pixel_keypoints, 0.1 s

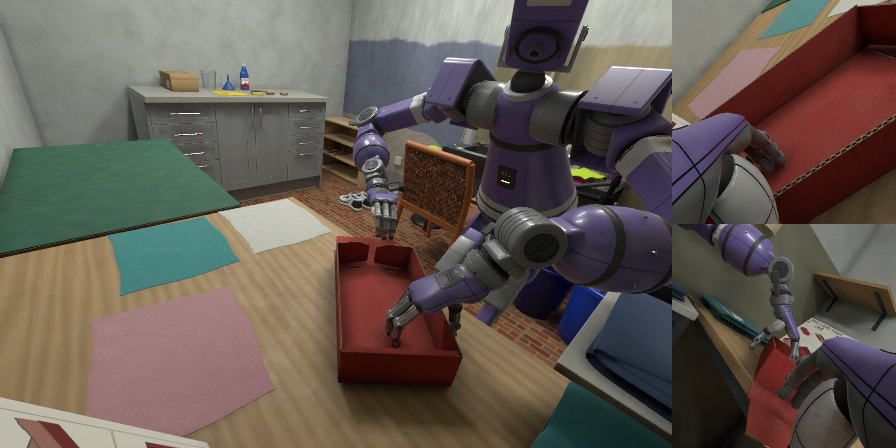R 128 29 800, -5 99 -14, 6 -13 -99, 55, tips 15 11 125, 21 82 125, 4 82 125, -12 82 121. L 147 178 523, -6 88 46, 100 4 5, 85, tips 15 3 124, 21 -97 125, 4 -97 125, -13 -97 122. Base. Camera 406, 8 -88 -46

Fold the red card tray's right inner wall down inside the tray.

R550455500545523496550520506t500500500r500500500 L599575506615660506557659509t500499500i500499500m500503501r500500500
